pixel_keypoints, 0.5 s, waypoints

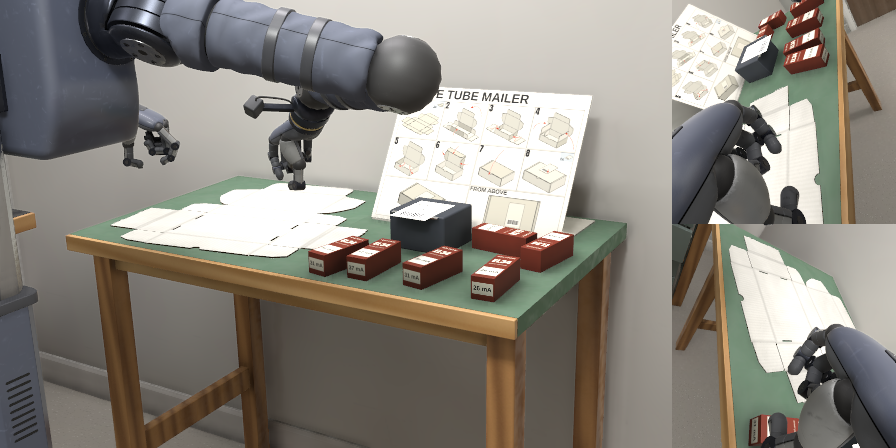R -83 -63 1573, 0 93 37, -43 -34 84, 24, tips 16 19 107, 17 74 107, 6 44 73, -10 40 65, -21 39 59. L -345 -106 1756, 14 95 27, -98 10 15, 20, tips 16 -22 108, 17 -70 107, 6 -44 73, -10 -40 65, -21 -39 58. Base. Camera 1355, -4 -96 -28

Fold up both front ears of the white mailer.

R449341499456451498444437501t500498499i500502500m500500501r500500501l500500501 L306322500307417500330413499t500504498i499494501m500500502r500500502l500500502 B503500501
